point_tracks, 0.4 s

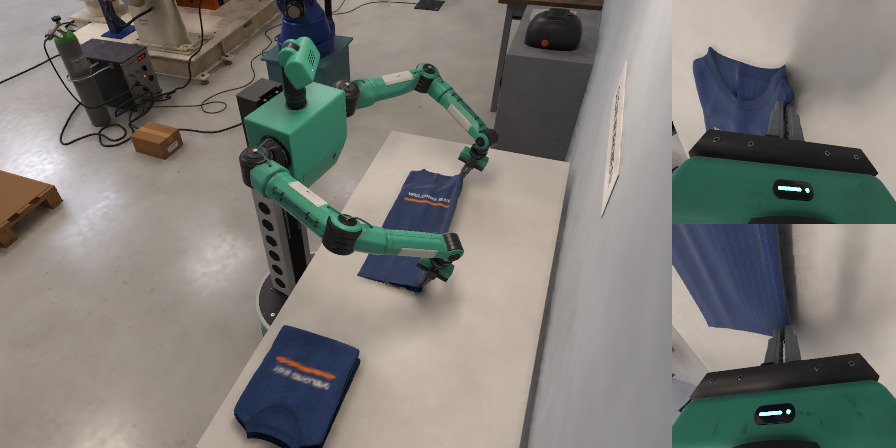R 304 196 1759, -27 59 76, 87 48 -7, 4. L 542 -213 2168, -26 59 77, 88 48 -7, 4. Base. Camera 1429, -7 -72 -69
0: (437.5, 261.0, 1.668)
1: (419.9, 277.9, 1.760)
2: (426.1, 281.4, 1.758)
10: (475.3, 153.6, 2.076)
11: (464.6, 174.4, 2.167)
12: (459.6, 171.8, 2.169)
base: (0.000, 0.000, 0.000)

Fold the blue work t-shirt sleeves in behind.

0: (442.9, 266.1, 1.673)
1: (424.7, 282.6, 1.765)
2: (431.4, 286.3, 1.763)
10: (479.5, 158.2, 2.082)
11: (468.7, 178.8, 2.174)
12: (463.5, 176.0, 2.175)
